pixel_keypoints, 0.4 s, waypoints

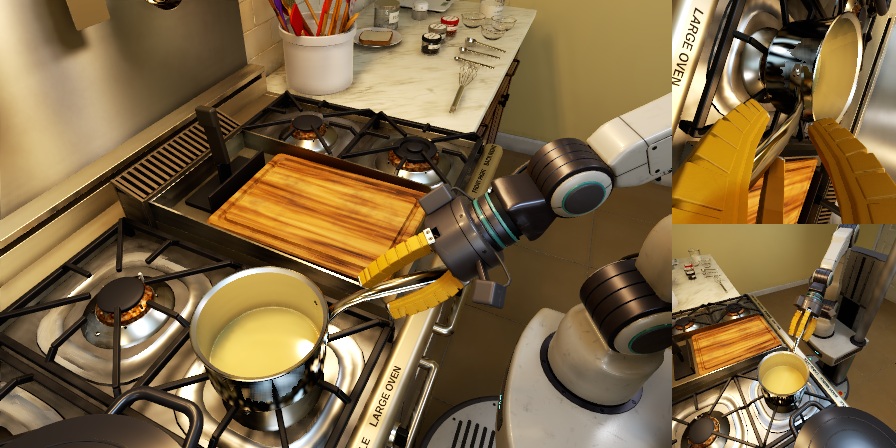R 55 80 557, -75 52 40, -62 -35 -71, 40. Camera 554, -1 -74 -67

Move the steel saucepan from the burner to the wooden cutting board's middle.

R624521501546596477538590528
